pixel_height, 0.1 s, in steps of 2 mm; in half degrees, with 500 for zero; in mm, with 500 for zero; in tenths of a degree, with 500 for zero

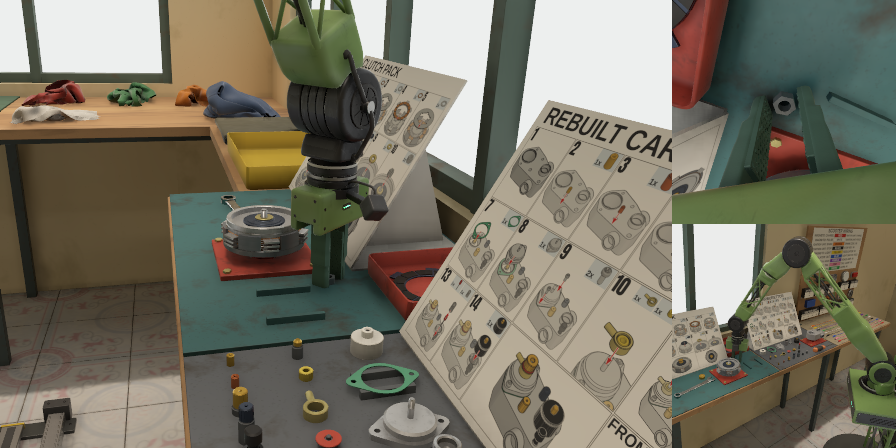R 2 349 756, 0 100 0, -57 0 -82, 25. Base. Camera 1154, 1 33 94, 100 -4 0

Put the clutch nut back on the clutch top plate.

R327282403500500500476 B500500500
